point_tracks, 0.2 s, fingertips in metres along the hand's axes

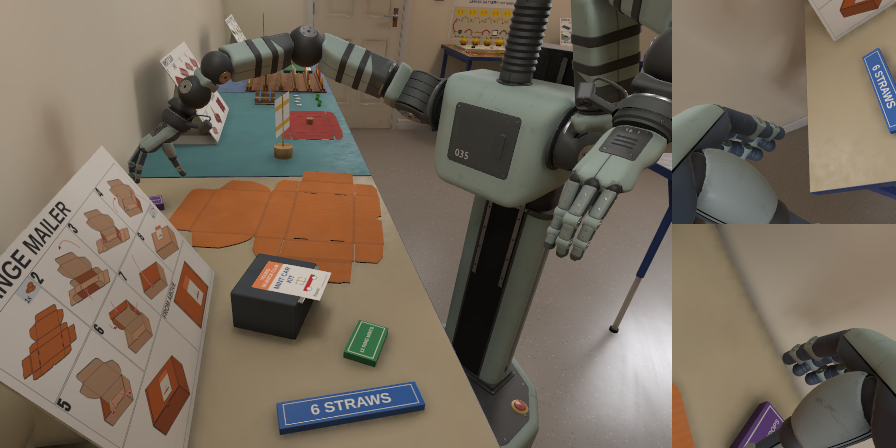R -397 -110 979, -6 87 48, -87 19 -45, 81, tips 13 -10 103, 18 88 104, 3 89 105, -10 90 102. L 270 5 488, -4 87 50, 76 -29 58, 81, tips 13 10 103, 18 -89 104, 3 -89 105, -11 -90 102. Base. Camera 1318, 4 -87 -50
0: (151.2, 121.8, 0.921)
1: (181.9, 171.3, 1.002)
2: (134.8, 177.5, 0.957)
3 thumb: (0.013, -0.010, 0.103)
4 index: (0.018, 0.088, 0.104)
5 middle: (0.003, 0.089, 0.105)
6 ring: (-0.010, 0.090, 0.102)
10: (614.3, 122.8, 0.428)
11: (594.3, 214.9, 0.517)
12: (554.3, 241.9, 0.459)
13 thumb: (0.013, 0.010, 0.103)
14 index: (0.018, -0.089, 0.104)
15 middle: (0.003, -0.089, 0.105)
16 ring: (-0.011, -0.090, 0.102)
base: (0.000, 0.000, 0.000)

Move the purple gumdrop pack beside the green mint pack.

0: (137.1, 122.6, 0.949)
1: (168.0, 171.0, 1.028)
2: (121.2, 175.9, 0.987)
10: (614.7, 122.9, 0.428)
11: (594.4, 215.0, 0.517)
12: (554.4, 242.0, 0.459)
